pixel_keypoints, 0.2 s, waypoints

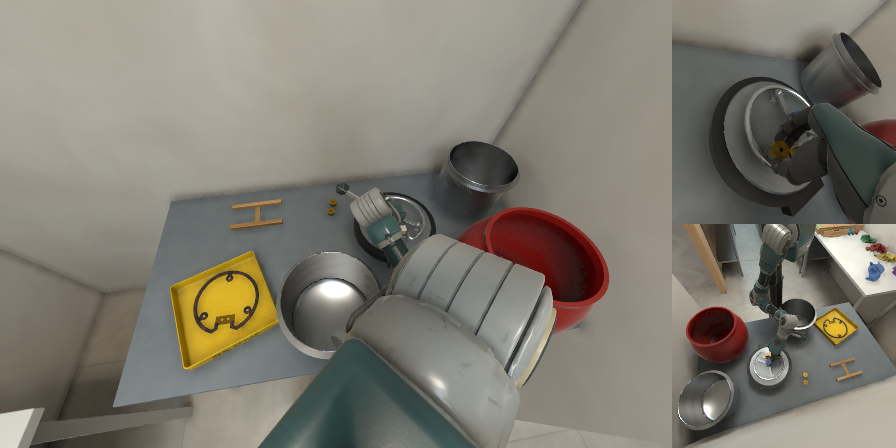R 137 2 757, 1 56 83, 67 -62 41, 20, tips 14 30 124, 24 65 126, 5 64 125, -10 43 56, -22 42 51. Base. Head -48 56. Camera 734, 0 -56 -83

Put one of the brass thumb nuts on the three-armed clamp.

R548461501539507497546490505t501500500i500501500m500500500r500500500l500500500 E500500
